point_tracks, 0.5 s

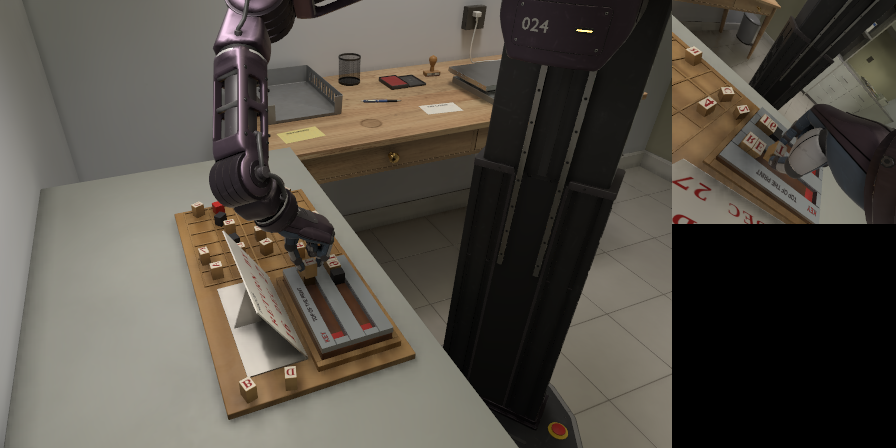R -40 60 802, -1 83 56, 92 -22 33, 8, tips 13 24 104, 13 51 105, 6 38 53, -9 35 47, -18 35 43. Base. Camera 591, 0 -83 -56
0: (307.7, 196.0, 0.734)
1: (301.3, 263.6, 0.798)
2: (317.8, 259.3, 0.807)
3: (0.013, 0.024, 0.104)
4: (0.013, 0.051, 0.105)
5: (0.006, 0.038, 0.053)
6: (-0.009, 0.035, 0.047)
7: (-0.018, 0.035, 0.043)
base: (0.000, 0.000, 0.000)

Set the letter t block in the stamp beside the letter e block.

0: (309.0, 197.3, 0.735)
1: (304.9, 264.5, 0.798)
2: (316.9, 261.5, 0.805)
3: (0.014, 0.042, 0.099)
4: (0.016, 0.034, 0.098)
